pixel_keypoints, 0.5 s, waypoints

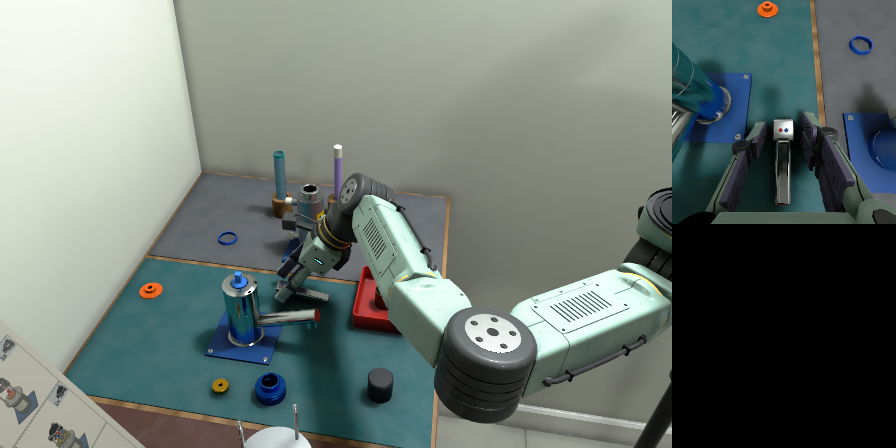R -88 108 1056, -55 60 58, 17 -60 78, 44. Camera 1583, 0 -79 -61

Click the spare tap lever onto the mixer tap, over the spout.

R486530500450592517452581484
